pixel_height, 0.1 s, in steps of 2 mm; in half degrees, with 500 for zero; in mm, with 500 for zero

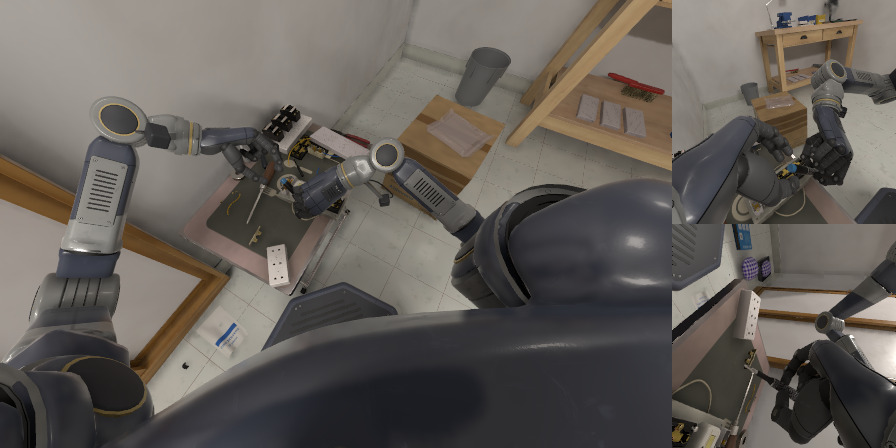R -90 480 299, -68 62 38, -52 -4 -85, 1, tips 18 35 106, 20 56 108, 7 45 63, -10 43 56, -22 42 51. L -144 389 314, 51 82 -26, -68 20 -71, 26, tips 15 -26 125, 23 -67 126, 6 -67 125, -10 -40 66, -21 -39 60. Camera 1083, 0 90 44, 100 0 0

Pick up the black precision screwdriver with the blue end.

R295203302508491504499t501507497i501491495m500499500r500500500l500500500 L269171347500500500501t500501500m500501500r500500501l501500500
